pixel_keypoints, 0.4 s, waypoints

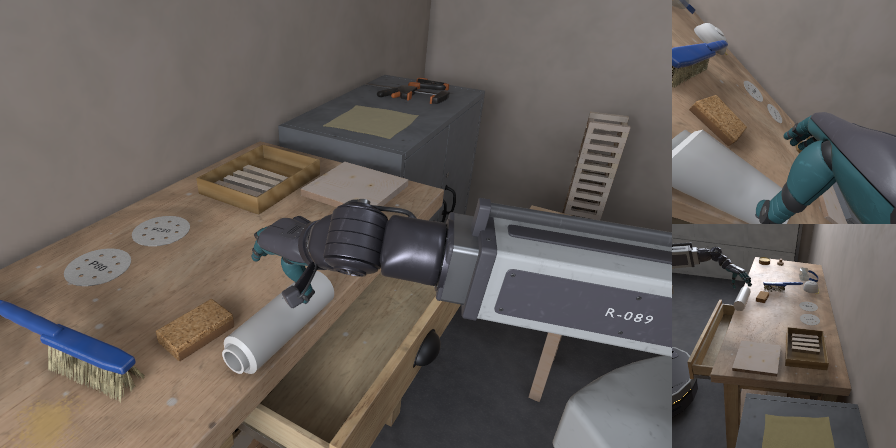R -86 78 766, -10 59 80, -72 -60 36, 90, tips 15 -5 122, 21 99 120, 4 100 123, -12 101 120, -28 99 100. Camera 1470, 0 -85 -52

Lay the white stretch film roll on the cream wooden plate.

R436541473471638475414577476t500499500i500500500r500500500l500500499
